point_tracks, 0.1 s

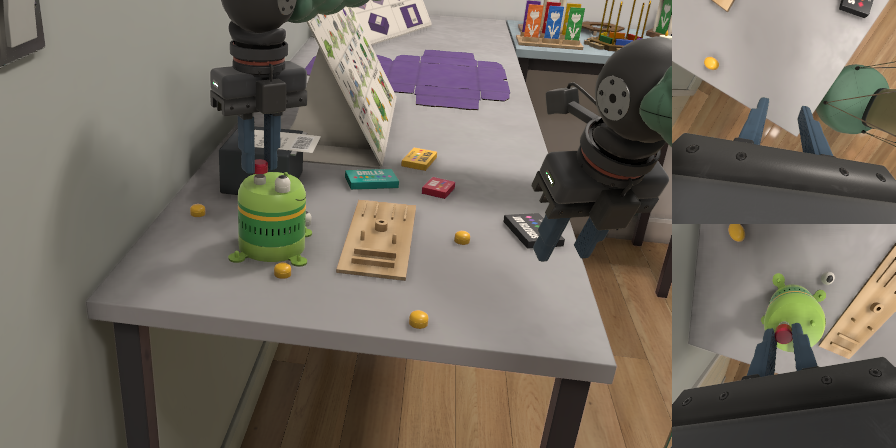R -99 -82 933, -4 89 45, 87 -19 46, 21. L 243 23 770, -12 66 74, 98 -6 21, 38. Camera 474, 4 -89 -45
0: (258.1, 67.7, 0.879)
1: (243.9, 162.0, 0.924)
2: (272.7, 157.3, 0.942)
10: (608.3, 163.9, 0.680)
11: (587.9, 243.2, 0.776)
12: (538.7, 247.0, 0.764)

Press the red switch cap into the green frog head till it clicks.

0: (258.7, 68.6, 0.880)
1: (251.8, 161.7, 0.929)
2: (266.0, 159.4, 0.938)
10: (608.2, 163.8, 0.681)
11: (587.9, 243.1, 0.776)
12: (538.6, 246.9, 0.764)
